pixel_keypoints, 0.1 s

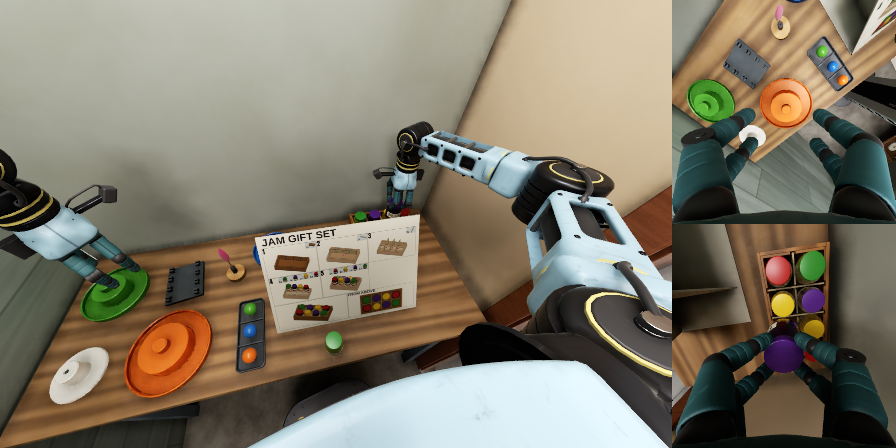R 195 -72 727, -1 64 77, -4 -77 64, 20, tips 19 -18 130, 19 18 131, -19 18 131, -19 -18 131. L -415 74 412, 0 64 77, 85 40 -33, 59, tips 18 38 131, 19 -38 131, -19 -38 131, -19 38 131. Base. Head -22 50. Camera 699, 0 -64 -77

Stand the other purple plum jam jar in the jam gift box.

R570432538562478542560470527t500511497i501482493m501482493r501520492 L210496500288575498264543502t500499500i500500500m500500500r500500500 B500500500 E500500
